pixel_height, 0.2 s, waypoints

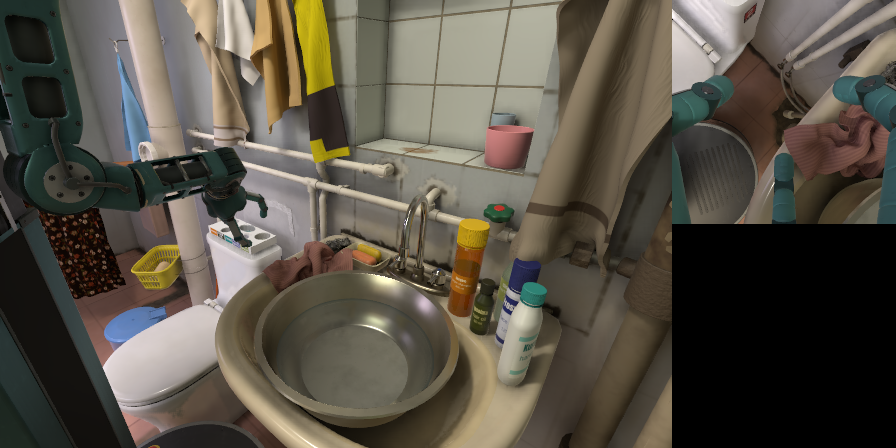R -236 368 782, 21 84 51, 92 0 -38, 85, tips 0 -51 153, 44 25 153, -43 25 153. Base. Camera 577, -1 42 91, 100 1 0

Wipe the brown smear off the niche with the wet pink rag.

R246225209500500500501t500500500i500500500m500500500 B500500449
